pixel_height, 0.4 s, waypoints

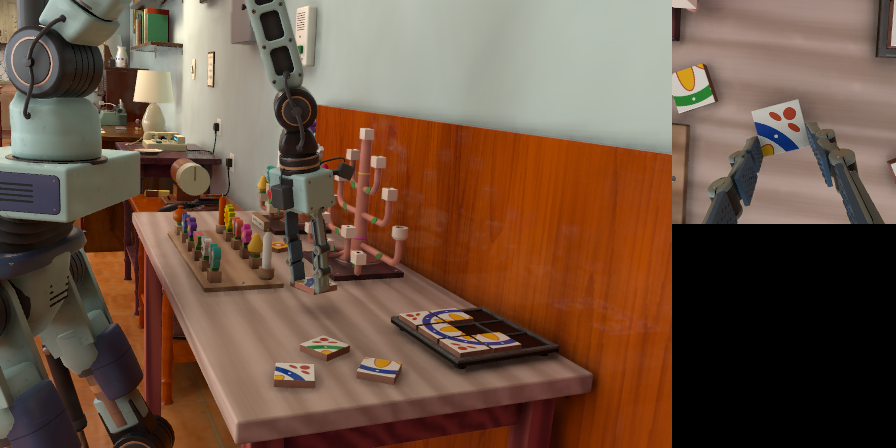R -26 314 1082, 12 99 12, 67 1 -74, 51. Camera 379, 1 20 98, 100 -6 0

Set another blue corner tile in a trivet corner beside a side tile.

R389280079500514500494
